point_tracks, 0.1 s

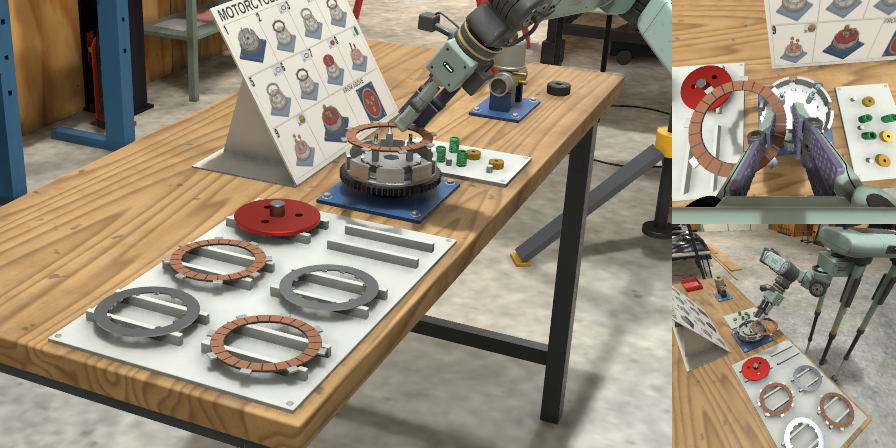R 110 -156 1600, -54 59 60, 51 -33 79, 21. Base. Camera 626, 2 -92 -40
0: (460.2, 59.7, 1.528)
1: (403.7, 119.4, 1.584)
2: (416.5, 112.3, 1.616)
base: (0.000, 0.000, 0.000)

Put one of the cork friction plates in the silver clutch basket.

0: (458.7, 50.6, 1.578)
1: (406.6, 107.6, 1.639)
2: (412.2, 104.2, 1.656)
